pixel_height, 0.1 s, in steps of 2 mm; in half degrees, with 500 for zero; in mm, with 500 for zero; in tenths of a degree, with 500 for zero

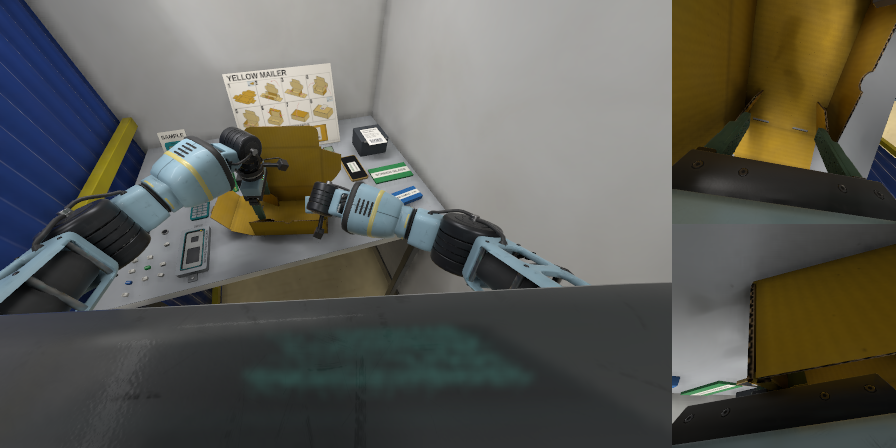R -34 560 499, -2 81 59, -100 0 -4, 9. L -225 512 478, -1 100 5, 5 5 -100, 90. Base. Camera 1436, 0 79 61, 100 0 0

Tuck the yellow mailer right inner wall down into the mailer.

R325210431500500501491 L255195476502505501463 B500500500
